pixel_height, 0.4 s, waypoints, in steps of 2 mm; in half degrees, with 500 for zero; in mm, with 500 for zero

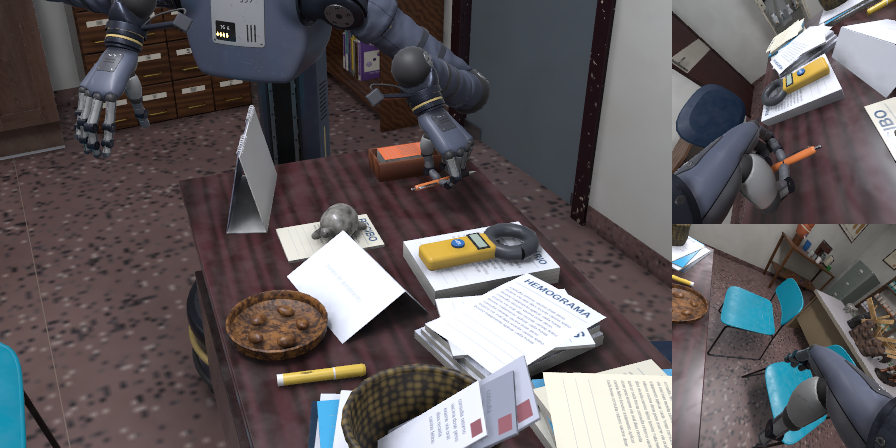R -367 554 1236, 0 100 0, -38 0 -93, 96, tips 15 -12 123, 21 106 124, 4 106 125, -13 107 122, -28 104 102. L 166 716 1327, 0 100 0, -59 0 81, 0, tips 18 -36 105, 19 -54 108, 6 -45 62, -10 -42 56, -22 -42 50. Camera 1527, -2 51 86, 100 4 0

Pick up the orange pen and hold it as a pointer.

R123134487 L440195396500499500501t502485491i503516489m500501501r500500500l500500500
